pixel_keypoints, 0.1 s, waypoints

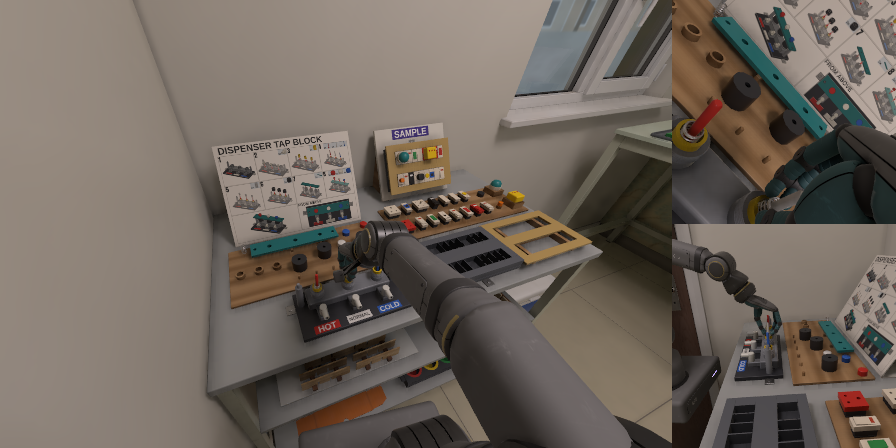R 28 117 595, 0 79 61, -36 -57 74, 11, tips 13 28 104, 18 51 105, 4 52 105. Camera 539, 0 -79 -62

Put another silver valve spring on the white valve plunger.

R513507483515576480508558489t500497500i500504500m500504500
